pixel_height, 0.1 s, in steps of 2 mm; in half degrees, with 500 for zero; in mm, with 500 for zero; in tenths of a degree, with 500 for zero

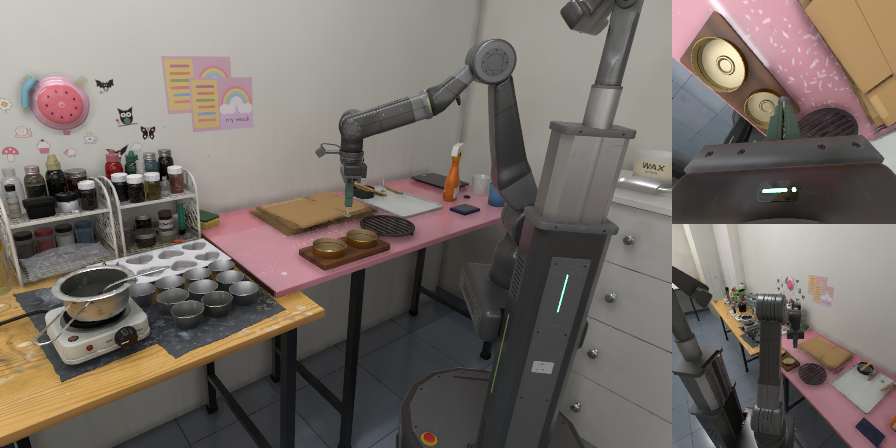R 56 387 1193, 1 100 1, -9 -1 100, 2. Base. Camera 1292, 2 36 93, 100 -5 0

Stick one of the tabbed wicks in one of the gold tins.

R339206454499486501501 B500500500
